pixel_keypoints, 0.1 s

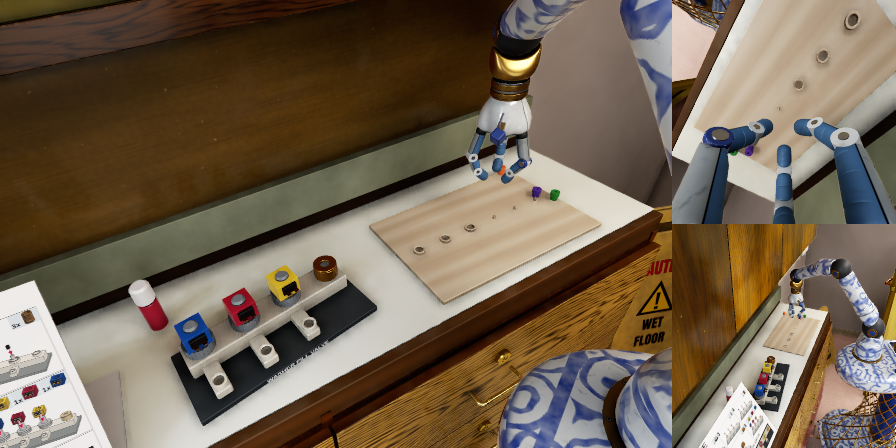R 304 -101 785, 10 78 61, -58 -46 68, 29, tips 0 -23 147, 19 11 147, -20 12 147. Base. Camera 562, -9 -78 -62

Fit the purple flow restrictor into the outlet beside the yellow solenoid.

R689324530687418528668403528t500500500i500500500m500500500 B500500500
